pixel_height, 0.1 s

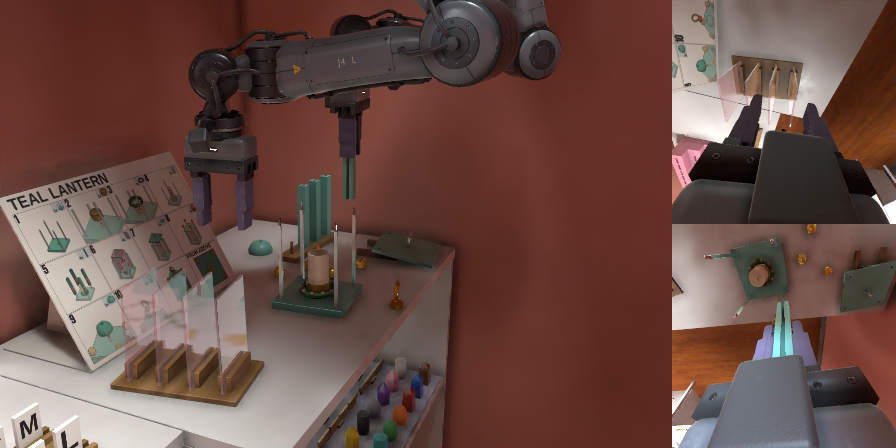R 28 229 1215, 0 100 0, 32 0 95, 23. L -165 277 921, 0 100 0, 95 0 -32, 56. Base. Camera 522, 0 30 96, 100 0 0

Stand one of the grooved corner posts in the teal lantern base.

R352150289499501500487 L223217245500500500500 B500500500
